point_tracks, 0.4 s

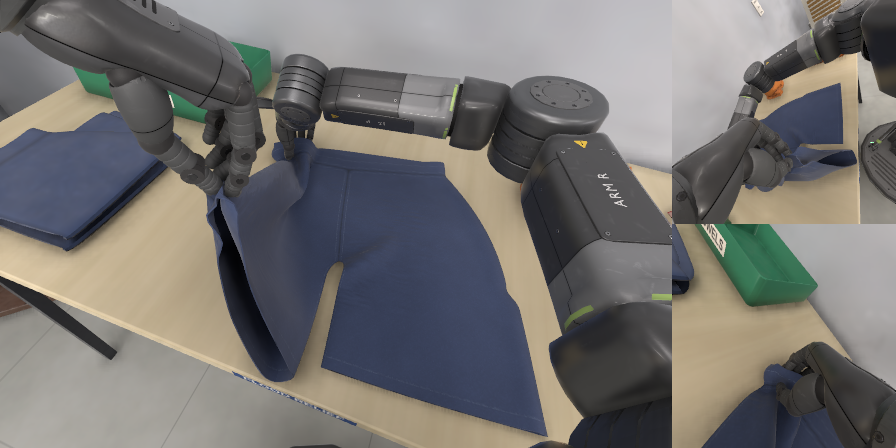R -95 -141 668, -8 63 77, -17 -77 61, 3, tips 16 44 120, 20 60 123, 4 64 123, -12 65 122, -28 66 109. L -97 -35 263, -8 64 77, -94 22 -28, 0, tips 17 -45 122, 21 -59 126, 4 -53 124, -12 -49 122, -28 -51 109. Base. Head -26 41. Camera 448, 8 -63 -77
0: (285.8, 98.8, 0.576)
1: (288.4, 157.1, 0.661)
2: (287.4, 149.7, 0.675)
3: (0.016, 0.044, 0.120)
4: (0.020, 0.060, 0.123)
5: (0.004, 0.064, 0.123)
6: (-0.012, 0.065, 0.122)
7: (-0.028, 0.066, 0.109)
10: (165.5, 8.1, 0.171)
11: (200.0, 181.4, 0.261)
12: (226.1, 176.8, 0.266)
13: (0.017, -0.045, 0.122)
14: (0.021, -0.059, 0.126)
15: (0.004, -0.053, 0.124)
16: (-0.012, -0.049, 0.122)
17: (-0.028, -0.051, 0.109)
base: (0.000, 0.000, 0.000)
head: (-0.450, 0.719)

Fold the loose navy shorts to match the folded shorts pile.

0: (285.8, 98.7, 0.575)
1: (288.3, 156.5, 0.662)
2: (287.5, 150.2, 0.674)
3: (0.018, 0.059, 0.113)
4: (0.020, 0.048, 0.120)
5: (0.004, 0.057, 0.123)
6: (-0.012, 0.059, 0.122)
7: (-0.028, 0.061, 0.109)
10: (165.2, 7.4, 0.171)
11: (199.9, 181.2, 0.260)
12: (225.9, 176.6, 0.266)
13: (0.019, -0.068, 0.110)
14: (0.020, -0.039, 0.118)
15: (0.004, -0.047, 0.121)
